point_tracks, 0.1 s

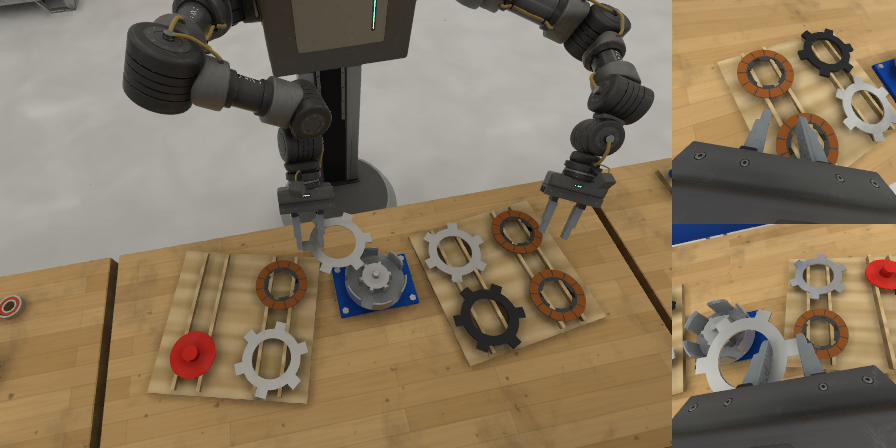R -55 39 793, 8 95 29, -98 12 -13, 34. L 486 14 830, -23 92 32, -93 -30 20, 36. Base. Camera 833, -2 -49 -87
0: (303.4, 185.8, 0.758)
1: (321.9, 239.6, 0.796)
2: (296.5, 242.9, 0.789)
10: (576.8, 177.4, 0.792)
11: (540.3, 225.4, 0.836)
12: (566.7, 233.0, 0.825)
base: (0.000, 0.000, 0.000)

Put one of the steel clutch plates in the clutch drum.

0: (308.5, 188.6, 0.753)
1: (318.9, 243.7, 0.789)
2: (309.6, 244.9, 0.787)
10: (574.2, 177.3, 0.798)
11: (538.1, 224.9, 0.842)
12: (564.3, 232.4, 0.831)
